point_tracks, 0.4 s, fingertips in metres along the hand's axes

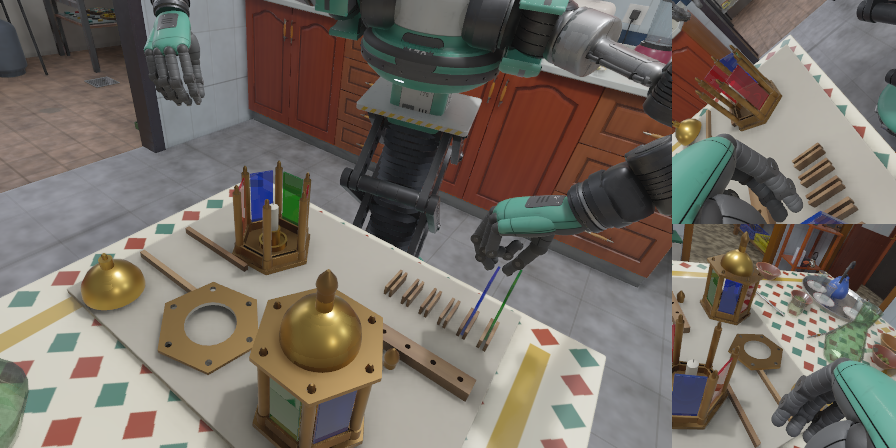R -252 -235 725, 15 84 52, 4 52 -85, 30, tips 15 24 124, 21 69 126, 4 69 125, -12 70 122, -28 72 109. L 233 55 566, -12 79 60, 81 42 -40, 9, tips 15 -35 124, 24 -59 126, 7 -59 125, -10 -40 66, -21 -39 59. Base. Camera 515, 10 -80 -60
0: (171.2, 19.2, 0.663)
1: (198.9, 89.4, 0.746)
2: (191.6, 96.1, 0.703)
3 thumb: (0.015, 0.024, 0.124)
4 index: (0.021, 0.069, 0.126)
5 middle: (0.004, 0.069, 0.125)
6 ring: (-0.012, 0.070, 0.122)
7 little: (-0.028, 0.072, 0.109)
10: (535.5, 190.2, 0.495)
11: (510.1, 266.7, 0.561)
12: (490.2, 257.3, 0.572)
13 thumb: (0.015, -0.035, 0.124)
14 index: (0.024, -0.059, 0.126)
15 middle: (0.007, -0.059, 0.125)
16 ring: (-0.010, -0.040, 0.066)
17 little: (-0.021, -0.039, 0.059)
base: (0.000, 0.000, 0.000)

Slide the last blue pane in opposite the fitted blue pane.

0: (171.0, 19.1, 0.663)
1: (198.8, 89.3, 0.746)
2: (191.6, 96.0, 0.704)
3 thumb: (0.015, 0.025, 0.124)
6 ring: (-0.012, 0.071, 0.122)
10: (532.0, 194.9, 0.500)
11: (507.7, 270.2, 0.566)
12: (488.1, 260.7, 0.578)
